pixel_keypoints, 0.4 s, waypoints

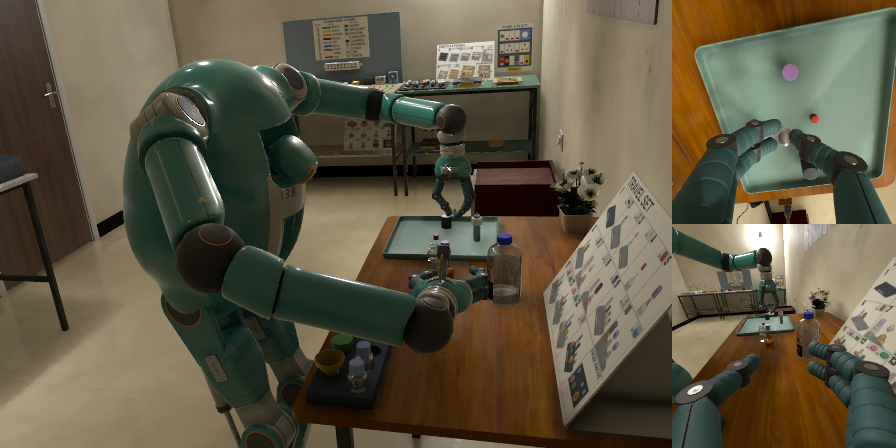R 198 90 995, 33 -20 92, 94 4 -33, 51, tips 0 -34 145, 12 34 147, -12 33 146. L 301 -33 1492, 9 94 34, -89 -8 46, 9, tips 0 13 145, 12 -11 146, -12 -14 146. Base. Camera 587, -8 -94 -34

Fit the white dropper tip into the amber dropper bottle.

R603610500593575501638579499t500500500i500500499m500501500 L613434401611508405618510403t500492497i500506498m500507497 B500500500
